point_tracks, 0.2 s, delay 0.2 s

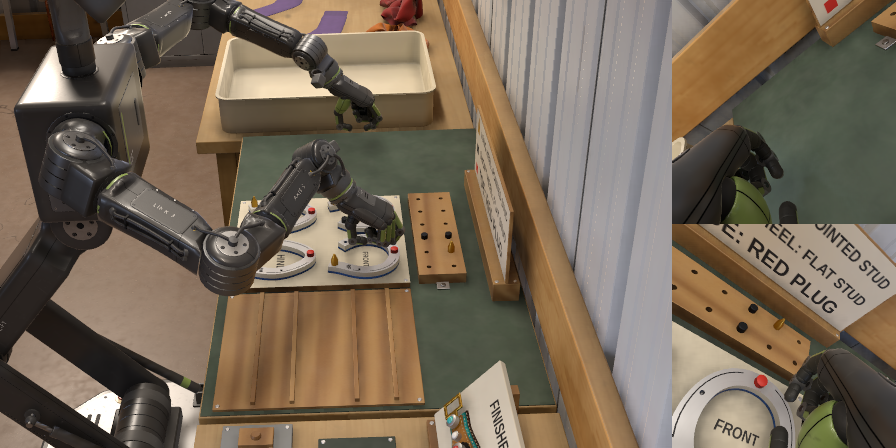R 74 44 1836, 4 85 53, 99 2 -11, 14, tips 17 26 107, 18 68 108, 7 43 74, -10 41 65, -21 39 59. L 52 -217 2246, 3 85 53, -100 3 1, 13, tips 17 -27 106, 17 -67 108, 6 -43 74, -10 -40 66, -21 -39 59. Base. Camera 1076, -4 -84 -54
0: (372.7, 192.2, 1.772)
1: (364.9, 245.8, 1.837)
2: (382.6, 246.3, 1.834)
3: (0.017, 0.026, 0.107)
4: (0.018, 0.068, 0.108)
5: (0.007, 0.043, 0.074)
6: (-0.010, 0.041, 0.065)
7: (-0.021, 0.039, 0.059)
10: (355.9, 83.4, 2.183)
11: (350.0, 131.0, 2.246)
12: (364.1, 130.5, 2.246)
13: (0.017, -0.027, 0.106)
14: (0.017, -0.067, 0.108)
15: (0.006, -0.043, 0.074)
16: (-0.010, -0.040, 0.066)
17: (-0.021, -0.039, 0.059)
base: (0.000, 0.000, 0.000)

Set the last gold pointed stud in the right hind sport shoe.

0: (425.0, 184.9, 1.785)
1: (416.1, 238.6, 1.850)
2: (433.3, 238.8, 1.847)
3: (0.017, 0.027, 0.107)
4: (0.018, 0.067, 0.108)
10: (355.9, 83.5, 2.183)
11: (350.0, 131.0, 2.246)
12: (364.1, 130.5, 2.246)
16: (-0.010, -0.040, 0.065)
